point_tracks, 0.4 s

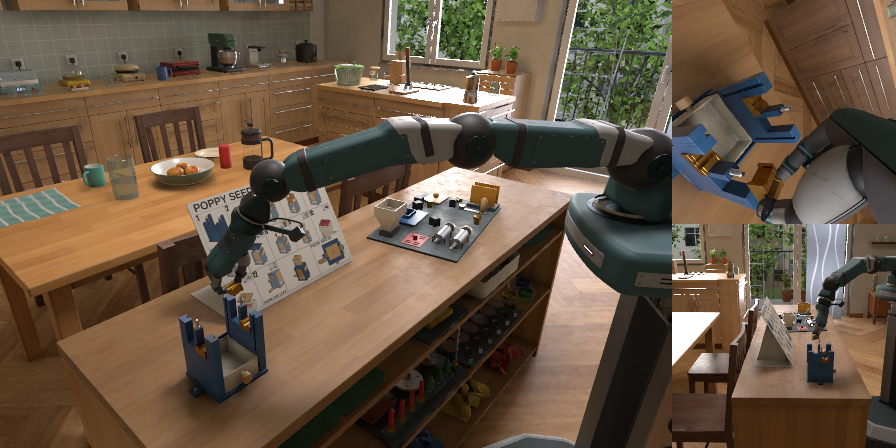R -209 119 925, -11 63 76, -72 48 -50, 9, tips 16 30 124, 16 63 125, 6 45 62. Base. Camera 1474, 1 -91 -42
0: (224.9, 247.0, 0.834)
1: (235.0, 279.4, 0.933)
2: (222.6, 287.5, 0.918)
3: (0.016, 0.030, 0.124)
4: (0.016, 0.063, 0.125)
5: (0.006, 0.045, 0.062)
base: (0.000, 0.000, 0.000)

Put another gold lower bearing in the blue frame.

0: (225.1, 249.2, 0.835)
1: (233.2, 282.4, 0.932)
2: (224.8, 288.0, 0.922)
3: (0.016, 0.039, 0.121)
4: (0.017, 0.053, 0.122)
